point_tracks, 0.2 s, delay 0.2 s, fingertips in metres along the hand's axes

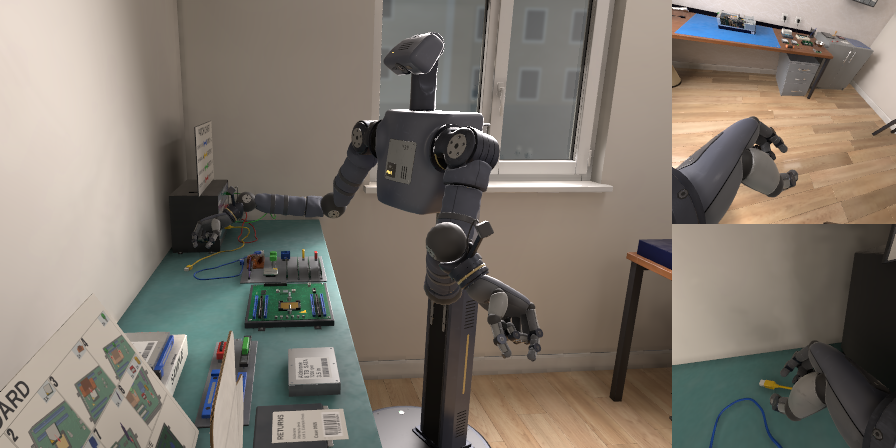R -452 68 1740, -15 83 -54, -98 -6 18, 17, tips 15 25 124, 15 69 125, 7 43 74, -10 40 66, -22 39 59. L 299 208 845, -3 85 -52, -97 -16 -20, 17, tips 15 -24 124, 15 -69 125, 6 -43 74, -9 -40 65, -22 -39 59. Base. Camera 577, 1 -97 -25
0: (211.1, 214.0, 1.805)
1: (206.3, 243.5, 1.737)
2: (196.1, 242.8, 1.743)
3 thumb: (0.015, 0.025, 0.124)
4 index: (0.015, 0.069, 0.125)
5 middle: (0.007, 0.043, 0.074)
6 ring: (-0.010, 0.040, 0.066)
7 little: (-0.022, 0.039, 0.059)
10: (507.0, 283.1, 0.908)
11: (507.5, 348.8, 0.841)
12: (527.6, 351.2, 0.849)
13 thumb: (0.015, -0.024, 0.124)
14 index: (0.015, -0.069, 0.125)
15 middle: (0.006, -0.043, 0.074)
16 ring: (-0.009, -0.040, 0.065)
17 little: (-0.022, -0.039, 0.059)
base: (0.000, 0.000, 0.000)

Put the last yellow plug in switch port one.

0: (208.2, 220.6, 1.802)
1: (203.2, 250.5, 1.734)
2: (193.0, 249.7, 1.741)
3 thumb: (0.015, 0.024, 0.124)
6 ring: (-0.010, 0.041, 0.065)
7 little: (-0.022, 0.040, 0.058)
10: (507.5, 283.1, 0.908)
11: (508.0, 348.7, 0.841)
12: (528.1, 351.1, 0.849)
14 index: (0.015, -0.070, 0.126)
17 little: (-0.021, -0.039, 0.059)
